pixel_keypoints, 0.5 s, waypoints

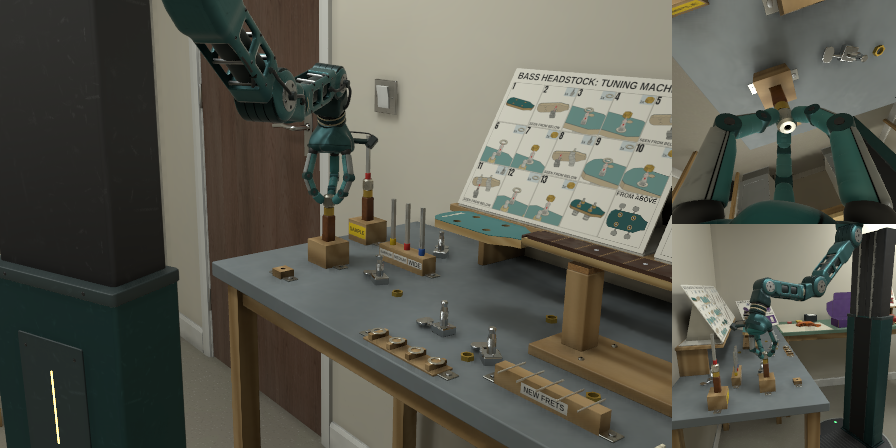R -14 -57 1651, -4 100 6, -18 5 -98, 18, tips 0 -15 151, 16 9 152, -16 9 152. Base. Camera 1362, 0 -96 -26

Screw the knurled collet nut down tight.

R495371499494457501491458497t500497500i503502500m497502500 B500500500
